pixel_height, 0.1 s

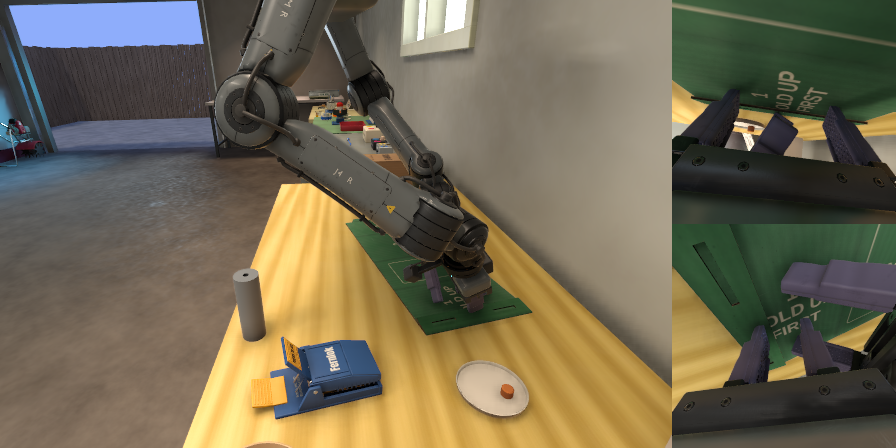R 249 416 578, 33 85 40, -24 -34 91, 36. L 243 426 604, 14 73 -67, 98 0 21, 94. Base. Camera 447, -1 40 91, 100 3 0

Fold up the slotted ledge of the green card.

R467296028501500500499 L458296010502500501500 B500500500
